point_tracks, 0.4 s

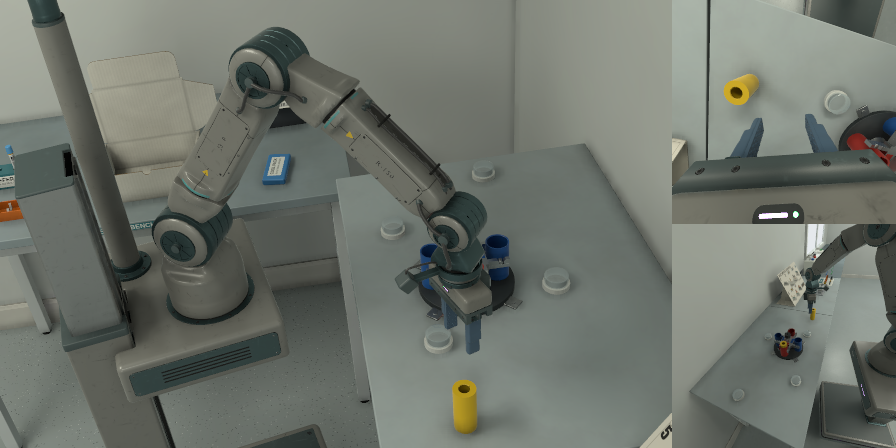R 200 174 1401, 11 79 60, -42 -51 75, 56. Base. Camera 1976, -11 -80 -60
0: (458.2, 275.1, 1.329)
1: (473.2, 346.5, 1.372)
2: (448.2, 318.1, 1.429)
base: (0.000, 0.000, 0.000)

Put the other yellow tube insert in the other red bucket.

0: (459.2, 316.1, 1.276)
1: (474.7, 389.4, 1.319)
2: (449.2, 358.0, 1.376)
